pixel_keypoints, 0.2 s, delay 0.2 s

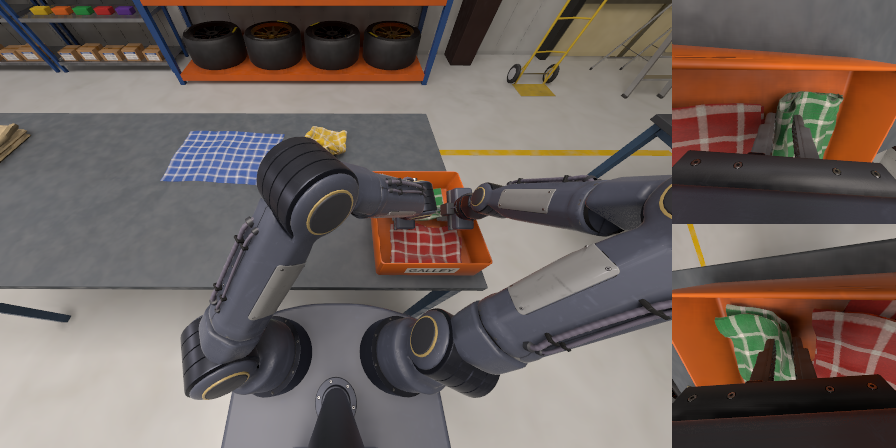R 335 -31 710, -5 9 99, 0 100 -9, 19. L 190 -31 710, 5 9 99, 0 -100 9, 20. Base. Head 0 58. Camera 1452, 0 -53 -85

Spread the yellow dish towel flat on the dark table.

R629473486604481489606499481 L569473485559481488560499480 B500500500
